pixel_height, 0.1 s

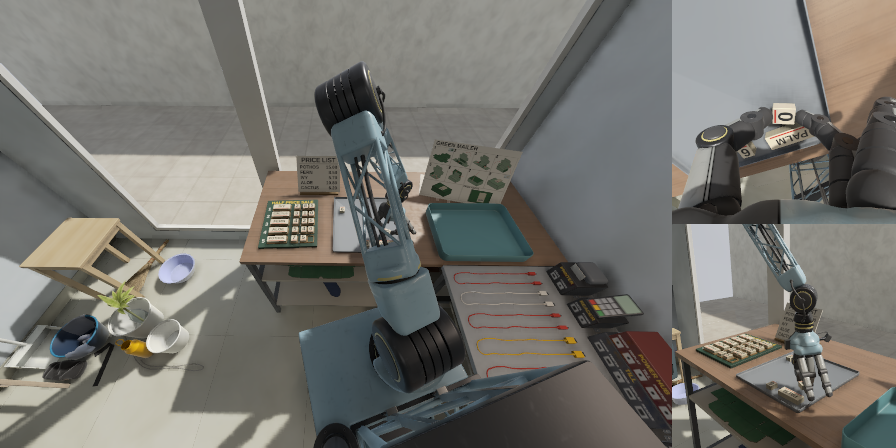R 246 856 649, 3 100 -1, 91 -3 -42, 29, tips 0 -28 176, 30 118 163, 0 25 178, -30 118 163. Camera 908, 0 78 62, 100 0 0

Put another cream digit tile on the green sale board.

R384227071500490500485t500502500i500501499m500497499r500502498
